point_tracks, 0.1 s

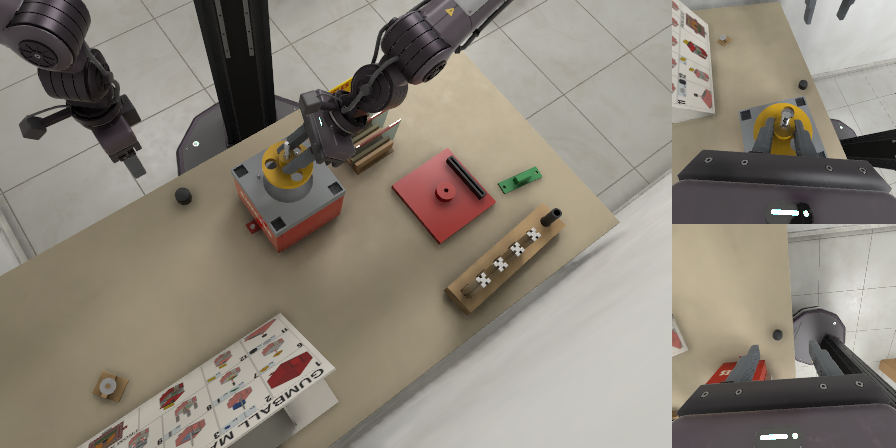R -346 -118 856, -6 35 93, -58 -78 26, 70. L -80 -110 873, -69 42 59, -27 -91 33, 27. Base. Camera 1783, 7 -35 -93
0: (99.1, 111.0, 0.744)
1: (138.4, 172.0, 0.845)
2: (112.5, 131.5, 0.868)
10: (336.5, 119.2, 0.802)
11: (284.0, 145.6, 0.881)
12: (290.7, 169.6, 0.866)
base: (0.000, 0.000, 0.000)

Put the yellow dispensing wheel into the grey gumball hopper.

0: (98.9, 110.9, 0.744)
1: (138.3, 171.9, 0.844)
2: (112.4, 131.4, 0.867)
10: (335.3, 129.9, 0.833)
11: (286.5, 161.2, 0.907)
12: (289.3, 171.2, 0.901)
